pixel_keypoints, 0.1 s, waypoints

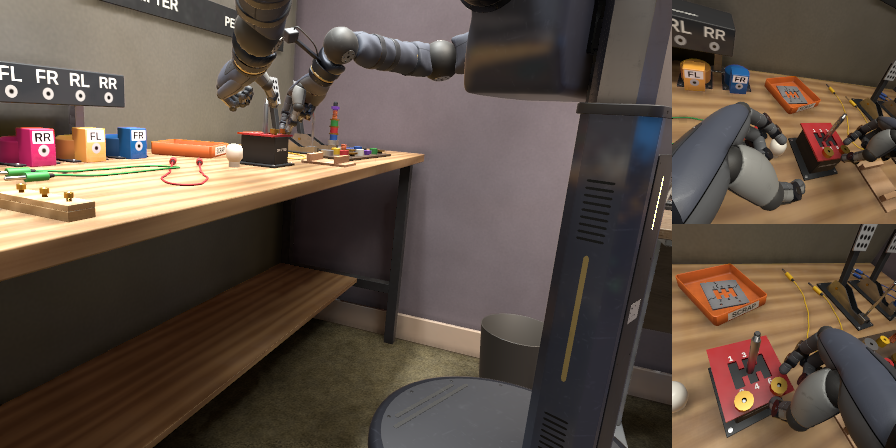R -116 -222 1110, -39 91 10, -35 -25 90, 17, tips 12 25 124, 15 69 125, 7 44 66, -10 42 58, -22 41 53. L -149 -237 934, 29 41 87, 92 15 -37, 30, tips 15 -16 124, 15 -78 125, 6 -43 74, -10 -40 66, -21 -39 60. Base. Camera 882, 7 -97 -22

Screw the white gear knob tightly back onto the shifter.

R469281501451355497446354502t503498501i500500500m500499507r500499505l500499503 L393250502431317502412315500t500500500i500500500m500500499r500500500l500500500 B500500500
